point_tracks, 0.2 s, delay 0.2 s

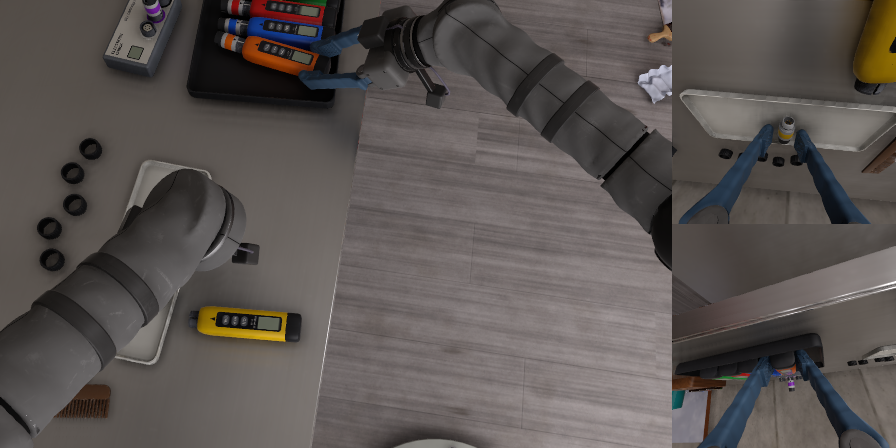R -27 -230 900, -73 -2 68, -31 90 -30, 34. L -257 33 807, -49 15 86, -30 90 -32, 34. Camera 798, 1 -34 -94
0: (381.4, 49.8, 0.817)
1: (322.5, 48.4, 0.908)
2: (310.6, 79.1, 0.892)
10: (159.6, 237.0, 0.704)
11: (128.6, 268.0, 0.798)
12: (145.4, 230.0, 0.816)

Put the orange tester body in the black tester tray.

0: (381.4, 32.5, 0.827)
1: (320.9, 38.8, 0.914)
2: (316.4, 50.6, 0.909)
10: (159.6, 237.2, 0.704)
11: (128.8, 268.1, 0.799)
12: (145.6, 230.0, 0.816)
